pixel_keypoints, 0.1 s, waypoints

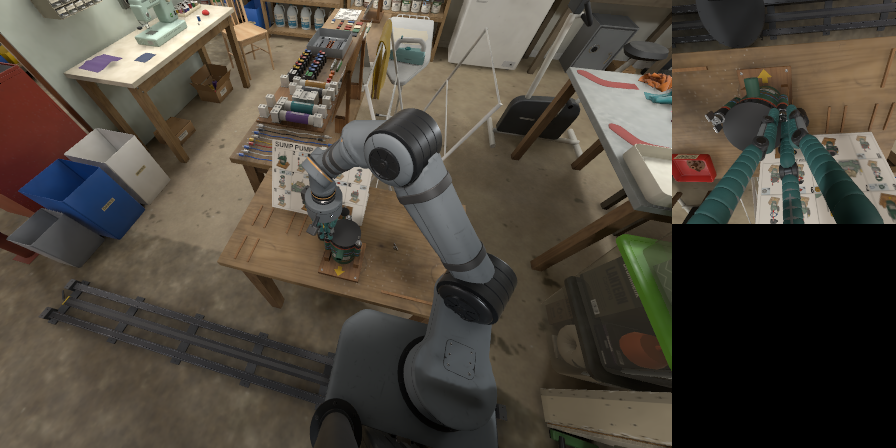R -32 32 811, 0 54 84, -91 35 -22, 15. Base. Head 15 57. Camera 914, 0 -54 -84

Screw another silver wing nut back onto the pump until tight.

R488480502492511497487513505 B500500500 E498500
